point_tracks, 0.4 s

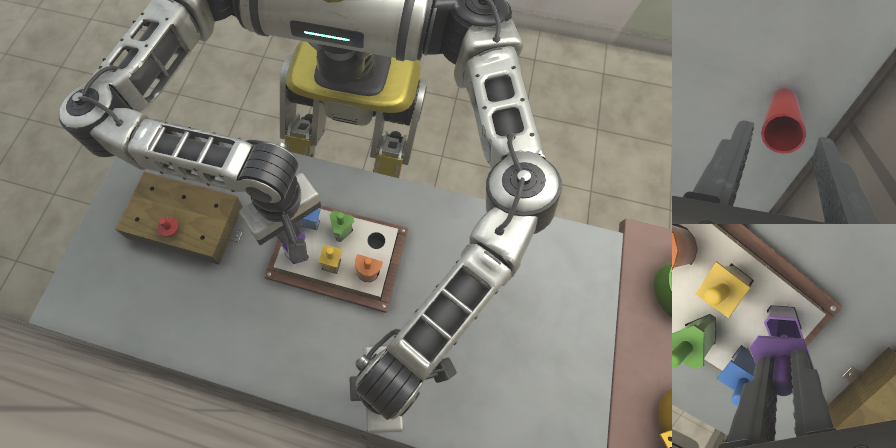R -79 13 787, 3 37 93, -82 54 -19, 12. L 67 264 744, 3 36 93, 3 93 -36, 45. Base. Camera 895, -3 -37 -93
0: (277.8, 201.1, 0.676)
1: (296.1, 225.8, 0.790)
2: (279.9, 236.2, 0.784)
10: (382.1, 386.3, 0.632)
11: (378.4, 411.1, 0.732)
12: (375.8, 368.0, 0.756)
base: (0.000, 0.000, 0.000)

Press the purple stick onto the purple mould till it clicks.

0: (277.8, 203.5, 0.685)
1: (294.7, 228.5, 0.798)
2: (281.0, 237.1, 0.793)
10: (381.7, 385.8, 0.632)
11: (378.3, 410.7, 0.732)
12: (375.6, 367.7, 0.756)
